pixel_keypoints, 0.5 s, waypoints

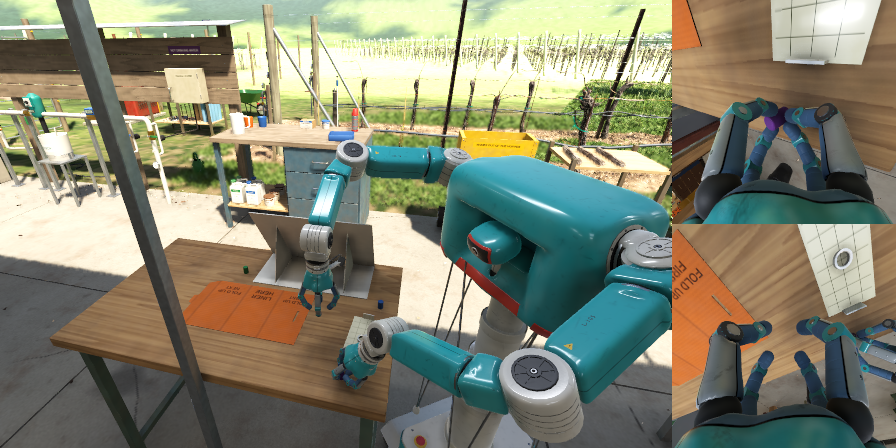R -46 226 923, 1 89 46, -1 46 -89, 40, tips 0 -27 123, 27 0 123, 0 27 123, -27 0 123. L 21 375 835, -42 66 62, 83 1 56, 15, tips 0 11 119, 18 0 122, 0 -18 122, -8 0 118. Base. Camera 762, -1 -88 -48

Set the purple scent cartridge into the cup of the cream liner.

R481568500483608504482633496t500500500i500500499m500500500r499500501 L532692502511721494505722505t500499500i489500495m500511495r501500500 B500500500
